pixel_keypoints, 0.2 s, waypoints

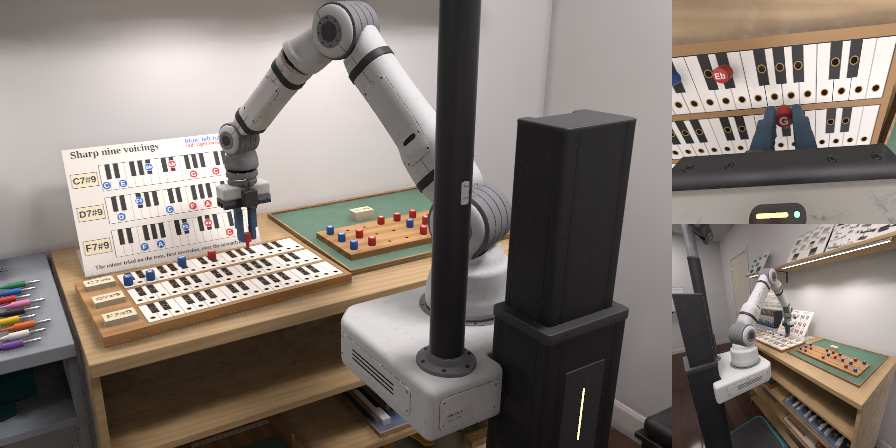R -203 24 1483, 3 95 32, 86 -19 47, 17. Base. Camera 586, -2 -94 -33

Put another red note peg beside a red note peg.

R401449501401527504410524498 B500500500
